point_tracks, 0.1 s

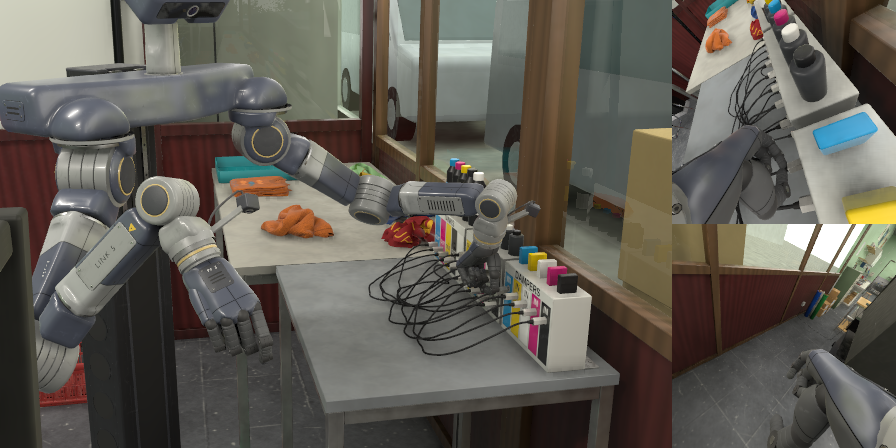R -112 174 1054, 22 89 40, 52 24 -82, 36, tips 15 12 111, 15 82 113, 7 44 74, -10 40 66, -21 39 60. L 330 154 1659, 21 98 7, 37 -2 -93, 0, tips 14 -40 107, 19 -53 109, 6 -45 63, -11 -43 56, -22 -41 51. Base. Camera 692, 0 -96 -28
0: (228.3, 274.9, 1.007)
1: (244.0, 343.8, 1.077)
2: (261.9, 359.1, 1.031)
3: (0.015, 0.012, 0.111)
4: (0.015, 0.082, 0.113)
5: (0.007, 0.044, 0.074)
6: (-0.010, 0.040, 0.066)
7: (-0.021, 0.039, 0.060)
10: (478.6, 240.4, 1.651)
11: (492.1, 295.5, 1.649)
12: (486.9, 294.8, 1.668)
13: (0.014, -0.040, 0.107)
14: (0.019, -0.053, 0.109)
15: (0.006, -0.045, 0.063)
16: (-0.011, -0.043, 0.056)
17: (-0.022, -0.041, 0.051)
base: (0.000, 0.000, 0.000)

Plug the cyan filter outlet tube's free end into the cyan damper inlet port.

0: (229.1, 275.0, 1.007)
1: (244.6, 343.9, 1.077)
2: (262.6, 359.2, 1.031)
5: (0.006, 0.043, 0.074)
10: (480.8, 237.3, 1.650)
11: (495.2, 292.2, 1.649)
12: (490.0, 291.6, 1.668)
13: (0.021, -0.059, 0.094)
14: (0.024, -0.034, 0.094)
15: (0.006, -0.045, 0.064)
16: (-0.011, -0.043, 0.057)
17: (-0.022, -0.041, 0.052)
